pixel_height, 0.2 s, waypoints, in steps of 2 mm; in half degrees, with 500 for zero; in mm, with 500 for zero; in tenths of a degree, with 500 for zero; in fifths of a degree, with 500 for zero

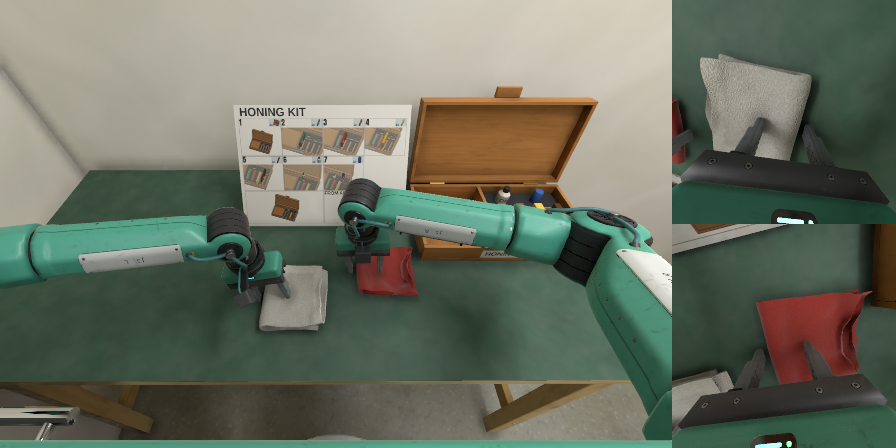R 68 616 409, 11 99 -1, 99 -11 -6, 57. L -139 614 337, 20 98 0, -98 20 -3, 57. Base. Head 0 48. Camera 1435, 0 75 66, 100 0 0

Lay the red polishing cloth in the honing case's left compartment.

R364266409 L271293410500500500500 B500500500
